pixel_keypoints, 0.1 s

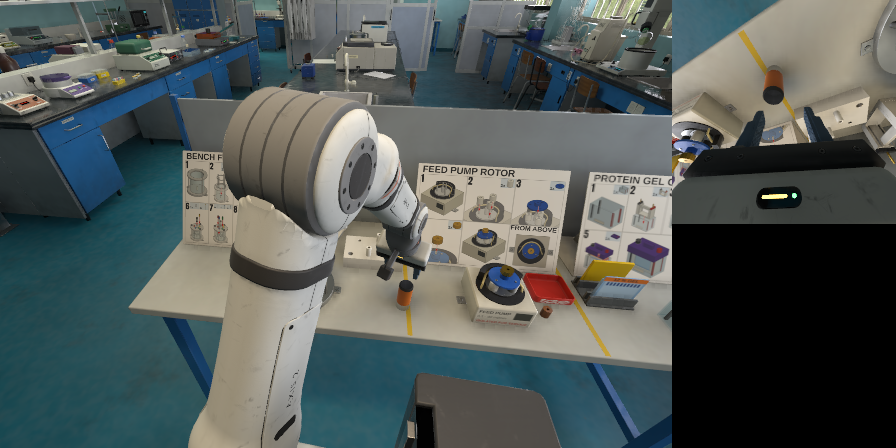R 163 110 763, 16 56 81, -89 -28 37, 56. Base. Head -80 37. Camera 1458, 0 -80 -60

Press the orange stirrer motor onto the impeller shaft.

R572538513587584505559565512 B500500500
